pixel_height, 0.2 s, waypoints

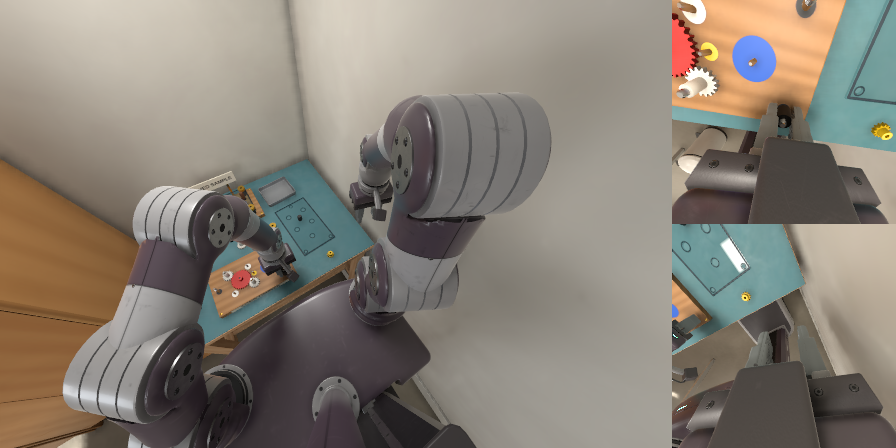R 85 521 350, 1 100 1, 97 -1 26, 36. L -175 722 262, 0 100 0, 85 0 53, 19. Base. Camera 766, 0 85 52, 100 0 0

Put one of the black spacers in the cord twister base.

R365214245 L283270039500500500481 B500500500
